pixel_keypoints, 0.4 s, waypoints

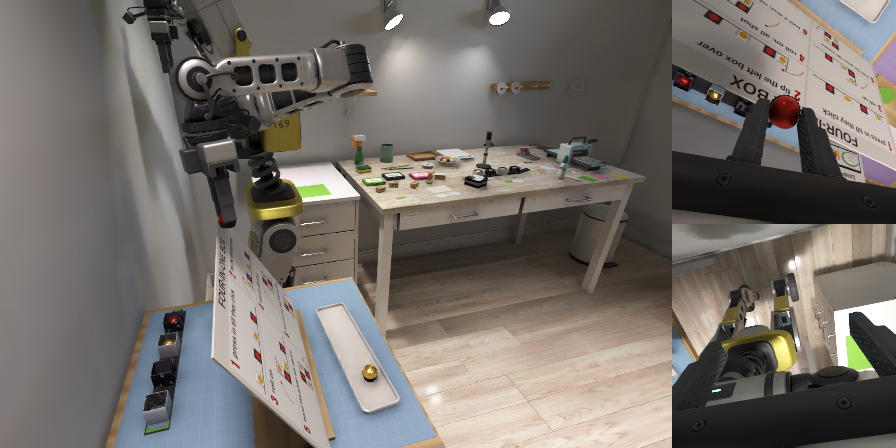R -509 -476 1107, 1 90 44, -28 -42 86, 110. L -187 -21 616, 11 92 37, 55 25 -79, 27. Base. Camera 1372, -1 -90 -44

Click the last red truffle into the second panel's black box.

R324199500 L325416498336524518330509506 B500500500
